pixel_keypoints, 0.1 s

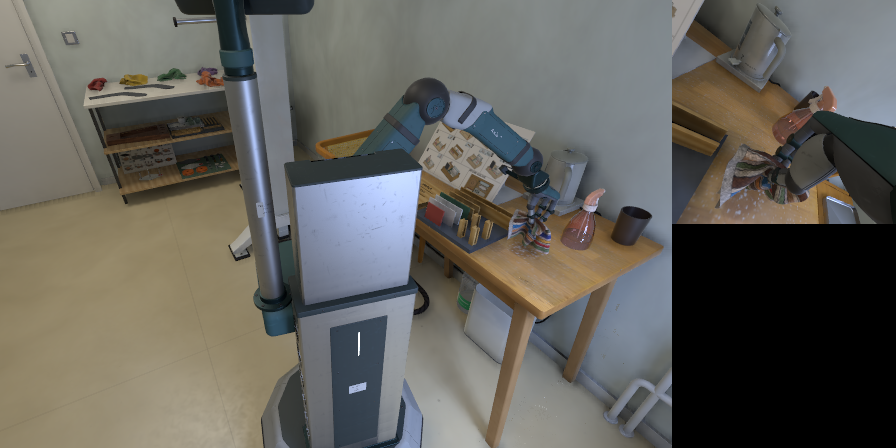R 607 -16 1112, 1 83 56, 97 -15 20, 4, tips 13 27 124, 21 45 124, 6 47 126. Base. Camera 1475, -2 -83 -56

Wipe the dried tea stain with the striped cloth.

R708451532694501531698501530t505527491i497485492m499491495 B500500500
